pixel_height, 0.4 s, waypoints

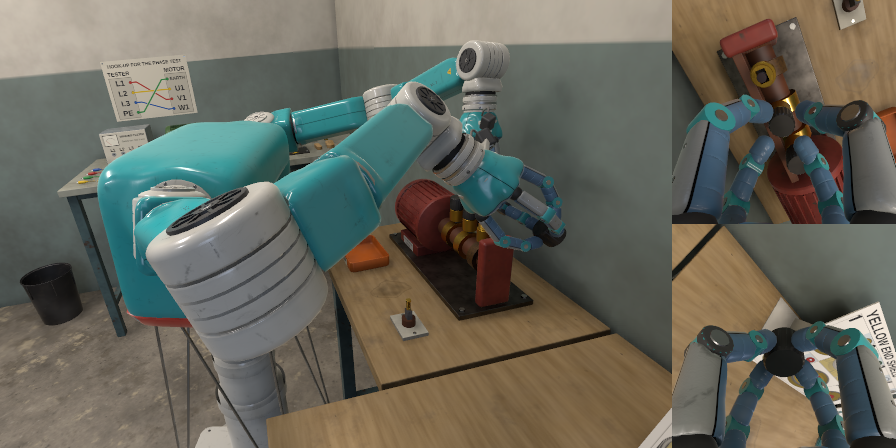R 241 232 471, 76 65 -7, 15 -28 -95, 23, tips 0 -17 121, 17 0 121, 0 19 122, -19 0 122. L 243 264 755, -8 98 -20, -79 -18 -58, 28, tips 0 21 123, 20 0 123, 0 -20 123, -20 0 123. Base. Camera 505, -3 40 91, 100 8 0

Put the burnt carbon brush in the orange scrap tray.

R546227275507506495485t500512493i479501488m497475485r526501484 L483195220523464495501t500500500i501500500m500499500r499500500 B500500500
